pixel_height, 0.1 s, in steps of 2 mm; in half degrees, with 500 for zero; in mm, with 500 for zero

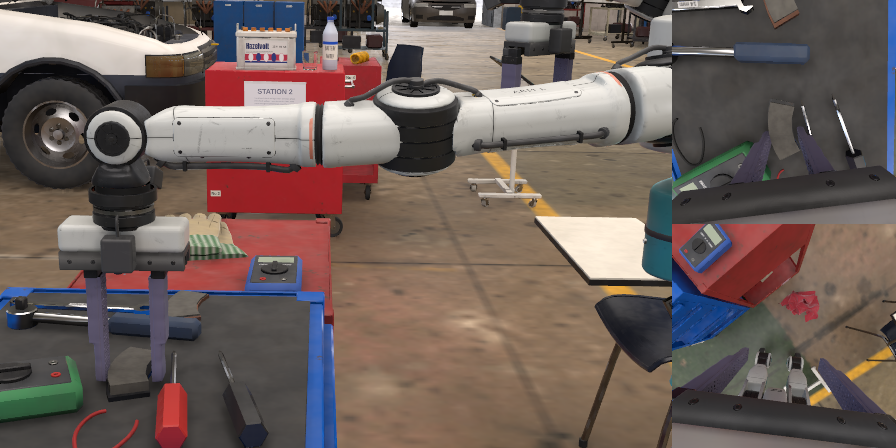R 313 225 1426, 0 100 0, 70 0 72, 128. L -216 417 932, 0 100 0, 100 0 2, 49. Camera 1319, 1 26 97, 100 -2 0

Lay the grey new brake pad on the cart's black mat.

R533129547 L130360455500500500490
